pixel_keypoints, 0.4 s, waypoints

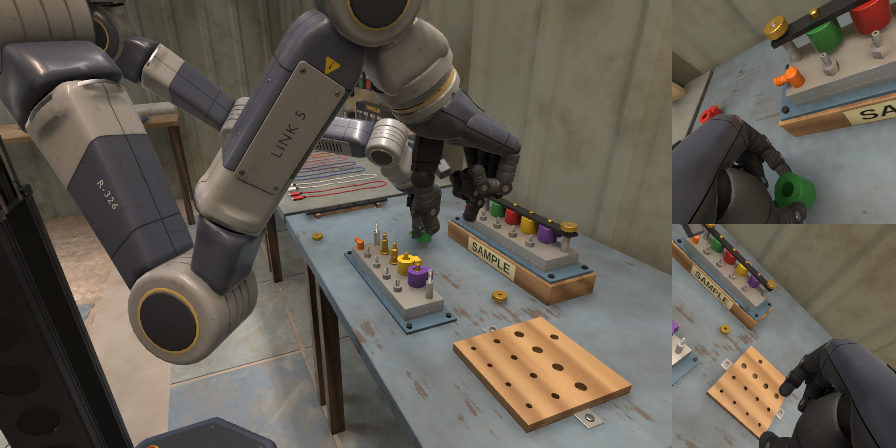R 123 -9 426, 5 91 41, 88 -24 42, 22, tips 15 21 124, 15 73 125, 7 44 74, -10 40 66, -21 39 59. L 194 8 880, 5 91 41, -70 33 -64, 13, tips 15 -27 124, 16 -66 125, 6 -44 69, -10 -40 61, -21 -40 55. Base. Camera 425, -5 -91 -41

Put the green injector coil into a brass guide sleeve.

R622311500t500500500m500500499r500500500l500500500 L582381448576467460584464441t501483495i502516495m500500496r500499496l500500498 B500500500
